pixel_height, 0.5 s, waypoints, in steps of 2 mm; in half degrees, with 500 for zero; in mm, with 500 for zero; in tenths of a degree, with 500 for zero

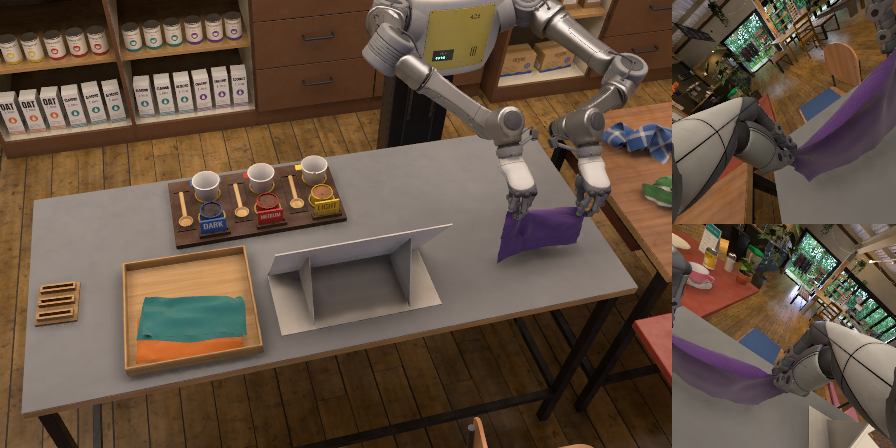R 507 1229 1169, 4 98 -17, 25 -18 -95, 0, tips 17 41 135, 25 53 135, 8 52 136, -11 46 60. L 699 1272 1220, 3 98 -17, -20 18 96, 0, tips 17 -39 135, 27 -51 135, 6 -51 135, -11 -46 61. Base. Camera 2231, 3 74 67, 100 -3 0

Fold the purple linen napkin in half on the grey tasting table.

R514211496500500500501t502518494i497492497m498492496r500500500 L579210475500500500500t502483494i496508496m499507496r500500501 B500500500
